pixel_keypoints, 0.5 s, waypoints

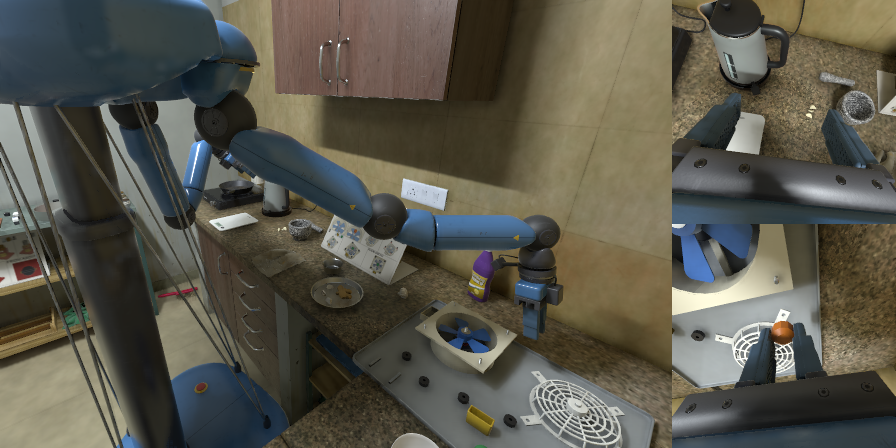R 441 234 697, 11 97 23, 77 -23 59, 24. L -379 -222 1336, 51 48 71, 67 30 -68, 94. Base. Camera 1326, 3 -92 -39

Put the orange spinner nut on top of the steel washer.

R699578497693657500700647494 L390392498 B500500500
